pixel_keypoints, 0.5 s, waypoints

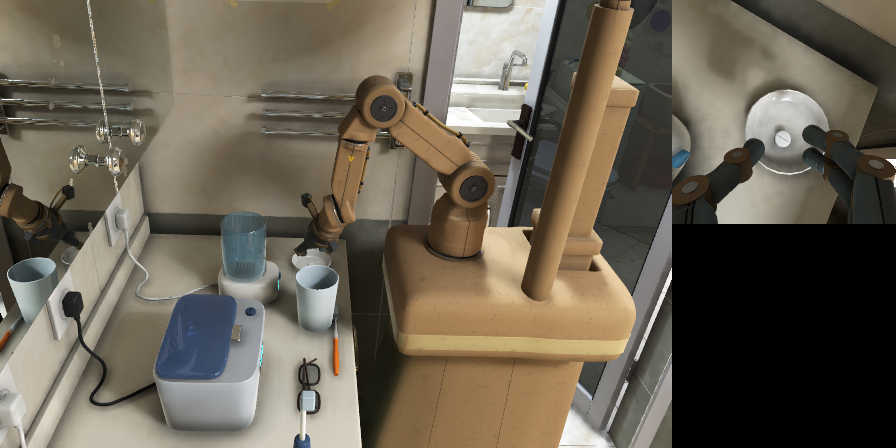R -52 53 1283, -26 36 90, 83 -40 39, 27, tips 0 -21 122, 10 20 123, -10 20 123. Camera 1608, 5 -86 -50

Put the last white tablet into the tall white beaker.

R486526530465558528483545527t500501500i500499500m500499500
